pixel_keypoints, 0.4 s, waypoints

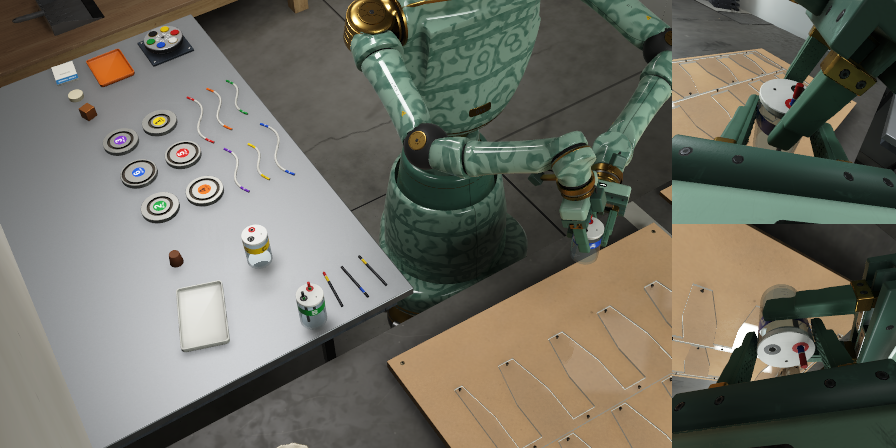R 496 19 1712, 34 69 64, 39 -72 57, 61. L 497 22 1718, -37 83 -42, -92 -25 31, 55. Camera 1468, -8 -66 -75

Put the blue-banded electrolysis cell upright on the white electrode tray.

R739448500745531502752495497 L763441500725506502773524498
